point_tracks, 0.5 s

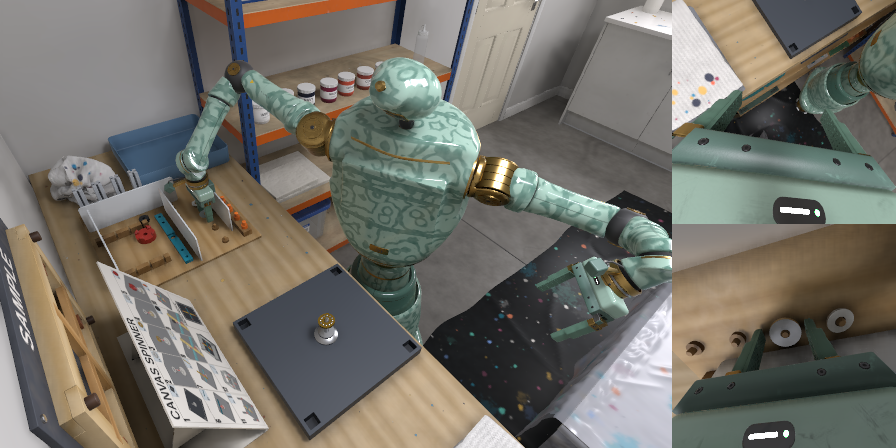R -435 -37 1337, -4 72 69, -62 -56 55, 56. L 434 172 810, -59 53 61, 13 -68 72, 110. Base. Camera 934, 4 -73 -68
0: (197.2, 183.4, 1.255)
1: (209.4, 218.3, 1.316)
2: (199.3, 205.9, 1.358)
10: (610.5, 282.5, 0.737)
11: (542.6, 283.1, 0.857)
12: (559.2, 337.2, 0.763)
base: (0.000, 0.000, 0.000)

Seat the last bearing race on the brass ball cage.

0: (197.4, 183.4, 1.255)
1: (208.1, 216.4, 1.323)
2: (200.9, 207.6, 1.353)
10: (610.5, 282.4, 0.737)
11: (542.6, 283.2, 0.856)
12: (559.2, 337.2, 0.763)
